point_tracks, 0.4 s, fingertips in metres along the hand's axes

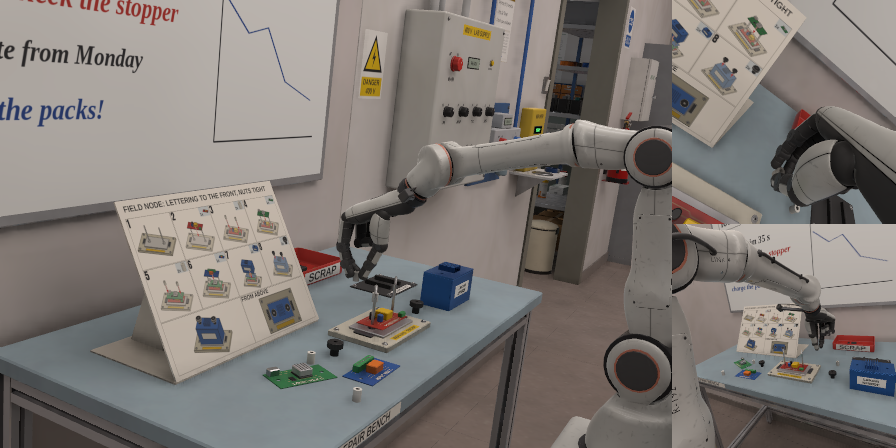R 49 98 1611, -15 96 24, -84 -25 47, 3, tips 21 55 176, 34 80 178, 9 78 178, -14 58 85, -31 58 76. Base. Camera 513, 10 -97 -21
0: (366.8, 214.9, 1.582)
1: (362.5, 270.4, 1.606)
2: (353.3, 267.4, 1.617)
3 thumb: (0.021, 0.055, 0.176)
4 index: (0.034, 0.080, 0.178)
5 middle: (0.009, 0.078, 0.178)
6 ring: (-0.014, 0.058, 0.085)
7 little: (-0.031, 0.058, 0.076)
base: (0.000, 0.000, 0.000)

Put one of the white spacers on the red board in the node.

0: (378.4, 203.7, 1.488)
1: (373.6, 262.9, 1.512)
2: (364.9, 260.3, 1.521)
3 thumb: (0.021, 0.061, 0.175)
4 index: (0.033, 0.077, 0.177)
5 middle: (0.009, 0.076, 0.177)
6 ring: (-0.014, 0.059, 0.083)
7 little: (-0.030, 0.057, 0.076)
